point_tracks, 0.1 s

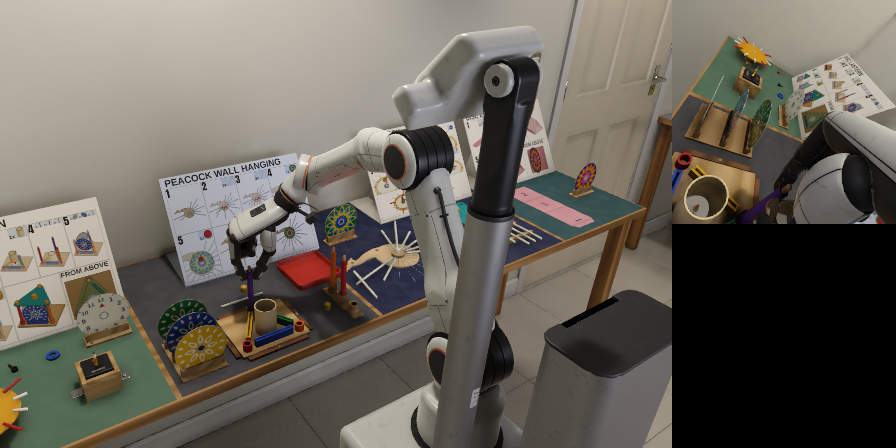R -213 121 1416, -12 87 47, -96 1 -26, 1, tips 21 50 176, 23 80 179, 9 64 90, -15 60 80, -31 60 72. Base. Camera 923, 2 -88 -48
0: (250.8, 229.7, 1.359)
1: (252.5, 272.0, 1.419)
2: (244.1, 272.2, 1.413)
3: (0.021, 0.050, 0.176)
4: (0.023, 0.080, 0.179)
5: (0.009, 0.064, 0.090)
6: (-0.015, 0.060, 0.080)
7: (-0.031, 0.060, 0.072)
base: (0.000, 0.000, 0.000)

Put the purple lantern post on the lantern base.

0: (250.8, 230.1, 1.360)
1: (252.8, 272.3, 1.419)
2: (243.9, 272.6, 1.413)
3: (0.021, 0.049, 0.176)
4: (0.023, 0.081, 0.179)
5: (0.009, 0.064, 0.089)
